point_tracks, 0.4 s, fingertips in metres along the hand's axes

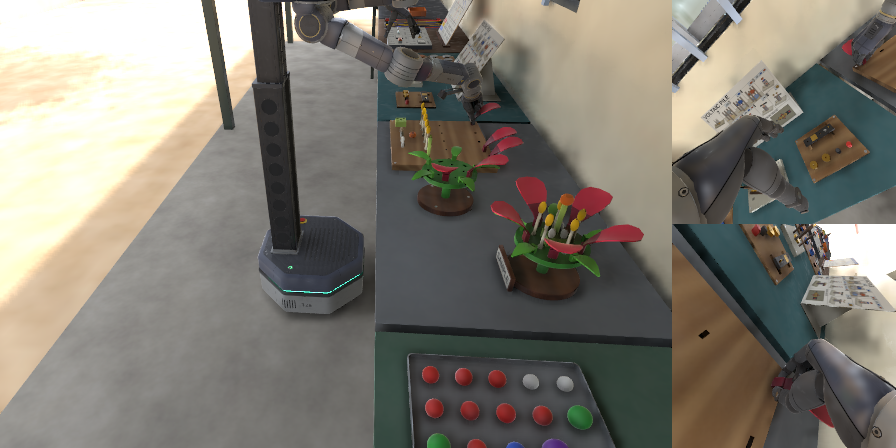R 526 -402 1639, 38 77 52, 8 -58 81, 4, tips 15 33 124, 15 61 126, 6 43 73, -10 40 64, -21 39 58. L 273 -808 1817, 1 81 58, -100 -4 7, 96, tips 15 12 123, 21 -106 124, 4 -106 125, -13 -107 122, -28 -104 102. Base. Camera 1519, -2 -81 -58
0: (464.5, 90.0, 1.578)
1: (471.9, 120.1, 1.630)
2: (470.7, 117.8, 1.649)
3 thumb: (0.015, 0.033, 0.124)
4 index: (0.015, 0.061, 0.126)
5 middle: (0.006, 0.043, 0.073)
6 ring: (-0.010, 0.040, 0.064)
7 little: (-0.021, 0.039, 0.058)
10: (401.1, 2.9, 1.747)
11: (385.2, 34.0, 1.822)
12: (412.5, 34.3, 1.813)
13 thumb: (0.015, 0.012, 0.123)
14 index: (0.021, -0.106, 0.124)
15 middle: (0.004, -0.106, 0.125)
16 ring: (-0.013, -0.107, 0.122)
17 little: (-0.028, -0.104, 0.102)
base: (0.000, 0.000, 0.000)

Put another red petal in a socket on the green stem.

0: (465.4, 84.9, 1.566)
1: (472.6, 115.2, 1.620)
2: (471.7, 113.3, 1.636)
3 thumb: (0.016, 0.045, 0.121)
4 index: (0.017, 0.049, 0.121)
5 middle: (0.006, 0.043, 0.069)
6 ring: (-0.010, 0.040, 0.059)
7 little: (-0.020, 0.040, 0.054)
10: (401.1, 2.9, 1.747)
11: (385.1, 34.0, 1.822)
12: (412.4, 34.3, 1.813)
